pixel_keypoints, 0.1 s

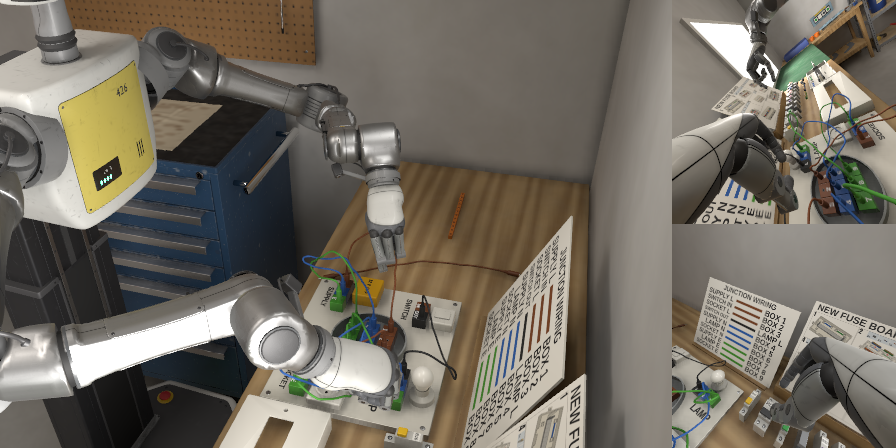R 48 233 953, 8 57 82, 99 5 -14, 14, tips 15 29 134, 16 72 136, 7 47 80, -11 43 71. L 89 78 1268, 11 90 42, -1 -43 90, 11, tips 16 -30 123, 19 -68 124, 7 -47 80, -11 -44 71. Base. Camera 966, -3 -83 -56

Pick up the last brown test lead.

R528690500522741500542744500t500500500i500500500m500500500r500500500 L544454535548532533549541538t500497499i500503499m500500500r500500500
